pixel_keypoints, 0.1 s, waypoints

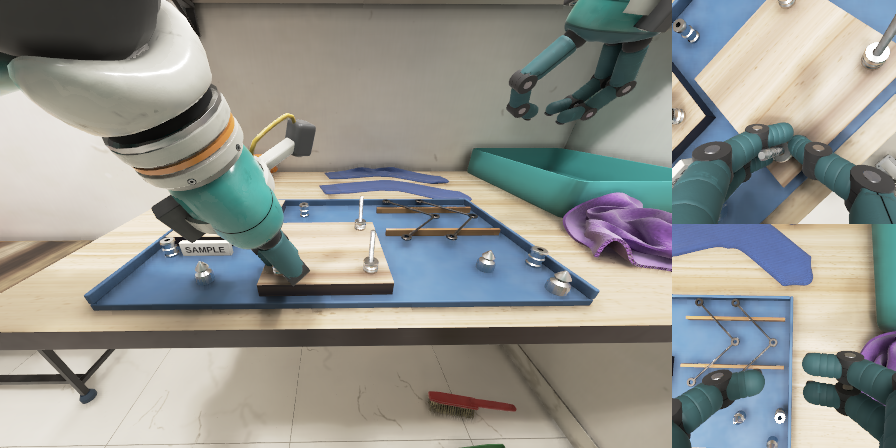R 276 -142 306, -3 61 79, 100 -4 7, 26, tips 0 -22 129, 12 21 130, -12 21 130. L -61 39 257, 15 55 82, 67 55 -49, 3, tips 0 12 145, 12 -1 144, -12 -15 147. Base. Head -1 28. Camera 202, 0 -89 -46

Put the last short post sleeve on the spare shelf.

R706256778648397648673396642t500503499i500498499m500498499 L387440505453560496439538507t500504500i500497500m500497500 B500500500 E500499
